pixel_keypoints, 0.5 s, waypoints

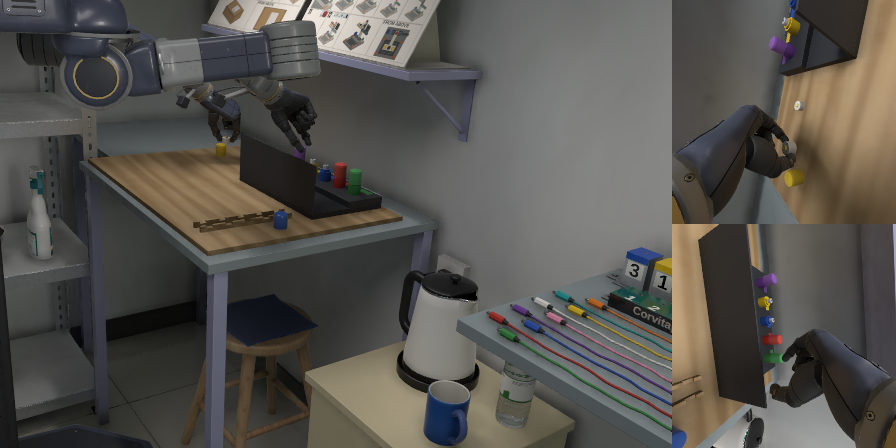R -73 -179 1539, 48 86 19, 25 -34 91, 26, tips 15 19 124, 15 75 125, 6 43 74, -10 40 65, -21 39 59. L -301 -238 1905, -6 71 70, -100 -9 0, 9, tips 15 -29 124, 15 -62 125, 6 -43 69, -10 -41 61, -21 -40 55. Base. Camera 1368, 8 -94 -34

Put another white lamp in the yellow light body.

R428349453446431454453425451t500500500i500500500m500500500r500500501l500500500 L422313465419368467427370467t500496499i500504499m500500500r500500500l500500500 B500500500
